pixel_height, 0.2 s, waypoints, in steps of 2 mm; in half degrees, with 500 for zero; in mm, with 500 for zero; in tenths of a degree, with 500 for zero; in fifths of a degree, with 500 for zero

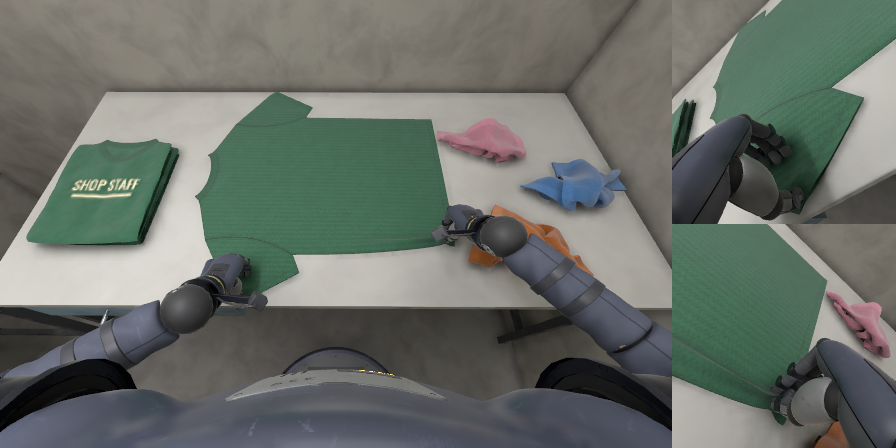R 278 646 340, 0 100 0, 0 0 100, 0, tips 15 38 126, 22 52 126, 3 51 126, -12 47 122, -27 49 109. L -214 647 215, 0 100 0, 0 0 -100, 38, tips 14 -20 125, 21 -74 125, 4 -73 125, -13 -73 121, -27 -74 109. Base. Head 0 60. Camera 1463, 0 87 50, 100 0 0

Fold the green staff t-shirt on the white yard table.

R446235407500499500501t504536483i497480490m502491495r500501500l500501500 L242282407500500500491t501494499i500504500m500505500r500505500l500505500 B500500500 E498498
